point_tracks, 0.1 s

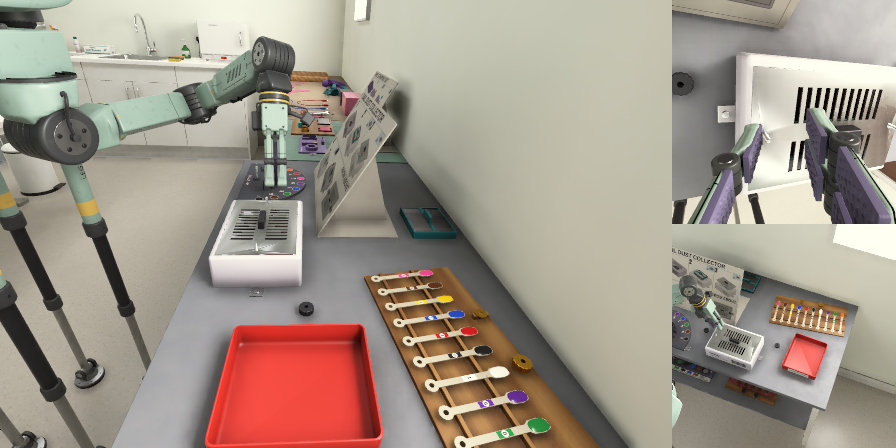R -132 -102 730, -1 99 15, 18 15 -97, 34. Base. Camera 415, 5 -87 -50
0: (273.6, 119.6, 0.711)
1: (274.5, 176.2, 0.756)
2: (274.7, 176.6, 0.703)
base: (0.000, 0.000, 0.000)

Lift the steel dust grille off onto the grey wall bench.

0: (270.7, 122.2, 0.700)
1: (276.5, 180.7, 0.732)
2: (265.0, 178.5, 0.679)
